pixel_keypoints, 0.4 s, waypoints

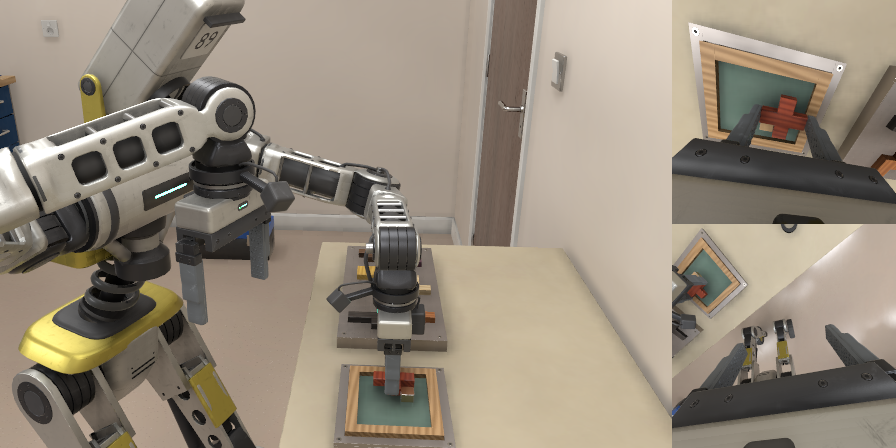R -122 75 741, 0 93 38, -46 33 -82, 110. L 85 227 985, 0 93 38, 7 -38 92, 61. Base. Camera 620, 0 -93 -37

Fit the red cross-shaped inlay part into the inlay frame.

R388449500 L557624504554705500555747508 B500500500
